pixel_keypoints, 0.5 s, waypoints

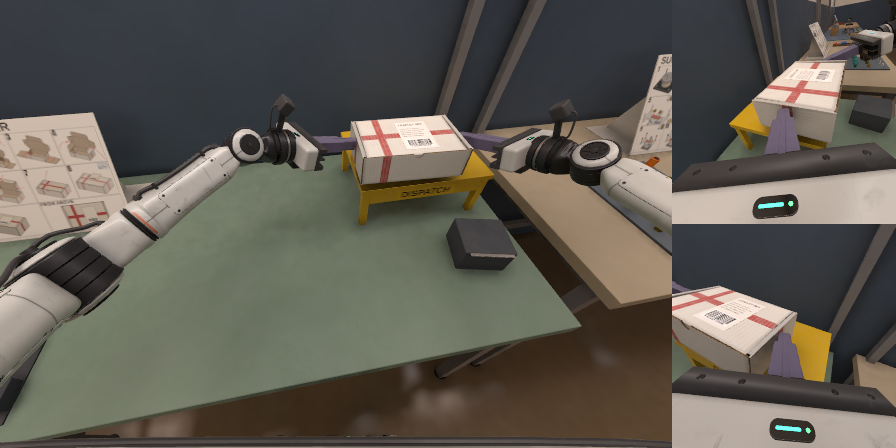R 311 -211 636, -49 -42 76, 85 -40 33, 0. L 33 -192 620, 77 -21 60, 58 62 -53, 0. Base. Head 0 50. Camera 578, 0 -64 -76

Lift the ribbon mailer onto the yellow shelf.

R667370592620359581628356583 L496372575532370574527364572 B500500500 E500500
